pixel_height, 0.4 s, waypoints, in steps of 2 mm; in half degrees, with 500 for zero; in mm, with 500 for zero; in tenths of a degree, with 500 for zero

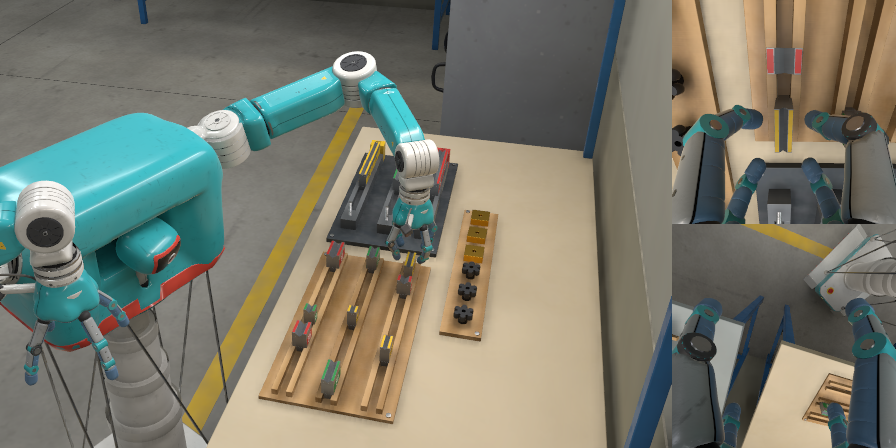R -353 727 769, 0 100 0, 64 1 77, 126, tips 0 -73 123, 72 0 123, 0 72 123, -72 0 123. L 150 933 1273, 0 100 -1, -85 -1 -52, 53, tips 0 33 123, 33 0 123, 0 -33 123, -33 0 123. Base. Camera 1871, 0 56 83, 100 0 0

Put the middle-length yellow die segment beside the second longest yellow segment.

R078346572 L409258457500501500488t500493500i492500500m500506500r506500500 B500500500
